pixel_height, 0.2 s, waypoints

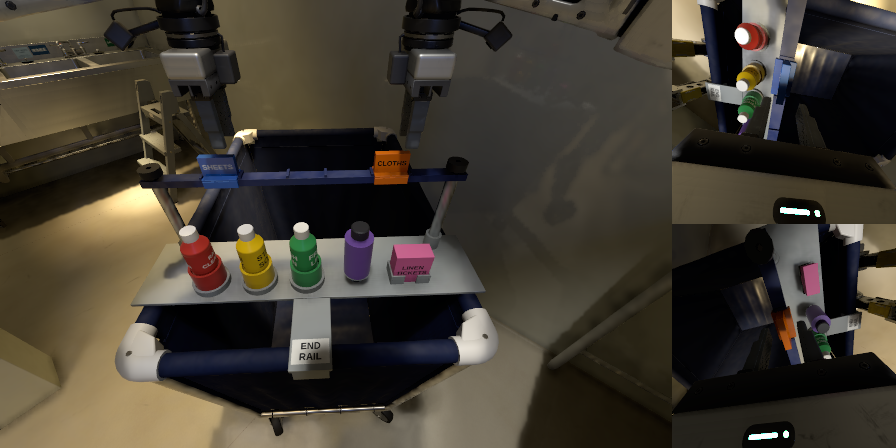R 119 181 419, 0 100 0, 1 0 -100, 36. L -182 180 416, 0 100 0, 0 0 100, 36. Base. Head 0 42. Camera 486, 0 67 74, 100 0 0

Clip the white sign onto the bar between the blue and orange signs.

R409133305 L222133306500500500500 B500500471
